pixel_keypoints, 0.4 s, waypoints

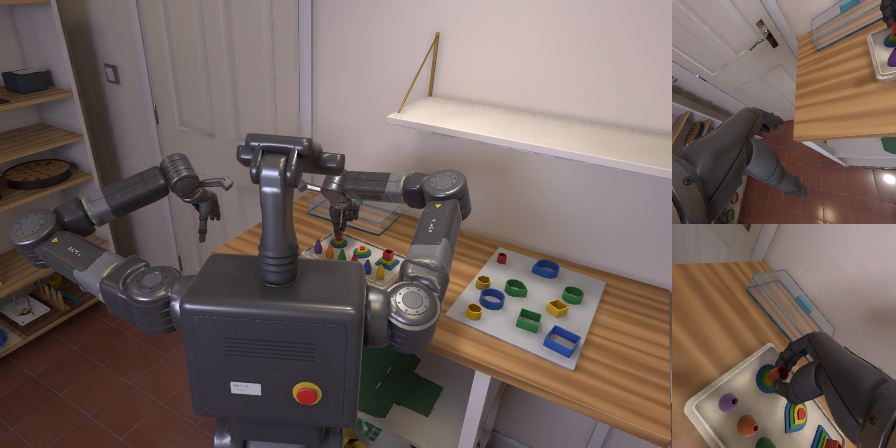R 9 18 1401, -2 87 49, 25 -47 85, 16, tips 15 30 124, 24 62 125, 6 62 125, -10 43 56, -22 42 51. L -335 7 1252, -2 87 49, -8 48 -87, 96, tips 15 12 123, 21 -106 124, 4 -106 125, -13 -107 122, -28 -104 102. Base. Camera 758, 2 -87 -49

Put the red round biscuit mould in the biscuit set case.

R503458503501515508503509499t501513496i499492497m500495498r500500500l500500500 L368441500366519500380487500 B500500500
